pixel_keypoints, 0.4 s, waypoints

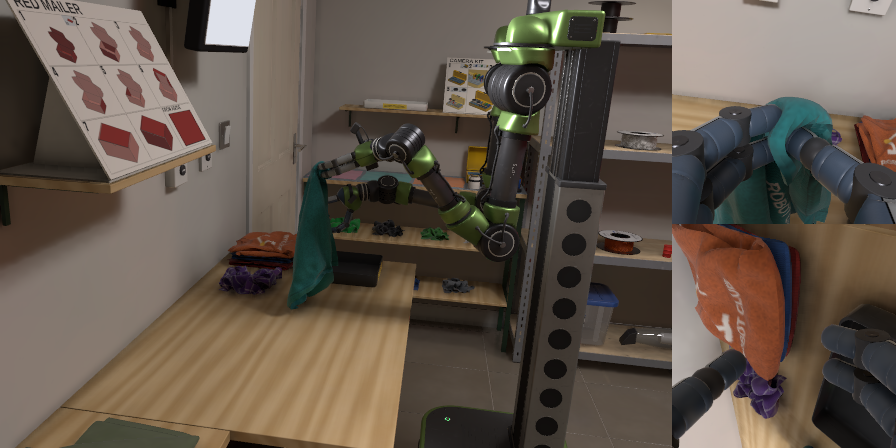R -33 -5 2070, -70 71 1, 70 68 21, 46, tips 0 -32 145, 12 31 146, -12 31 146. L -27 -143 1607, -92 32 24, 15 -29 95, 0, tips 0 5 146, 12 -9 146, -12 -8 147. Base. Camera 678, 4 -96 -27

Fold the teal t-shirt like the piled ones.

R514459500481484500497509501t500499500i500500500m500500500 L531393500t500477486i500515493m500520490 B500500500
